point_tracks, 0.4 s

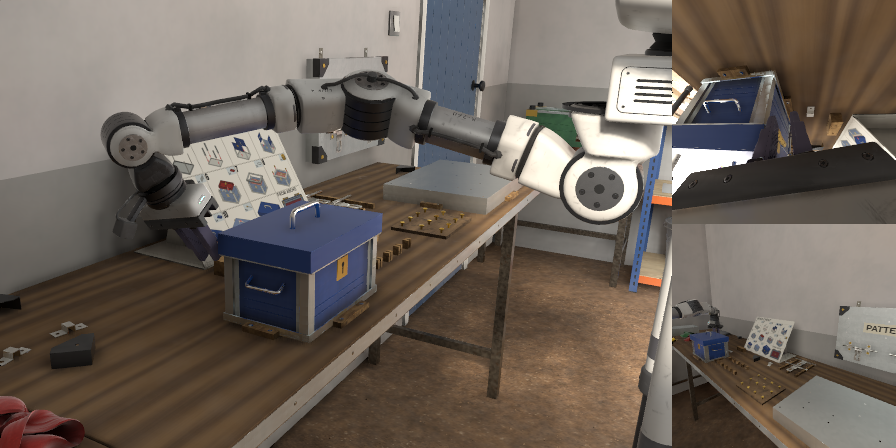R -203 44 1015, 38 72 58, -86 5 50, 18. Base. Camera 445, 2 -96 -28
0: (167.1, 194.4, 0.945)
1: (216.6, 250.3, 1.005)
2: (198.4, 250.9, 1.024)
base: (0.000, 0.000, 0.000)

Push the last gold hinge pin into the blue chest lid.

0: (169.8, 193.0, 0.949)
1: (218.9, 248.8, 1.010)
2: (200.7, 249.5, 1.029)
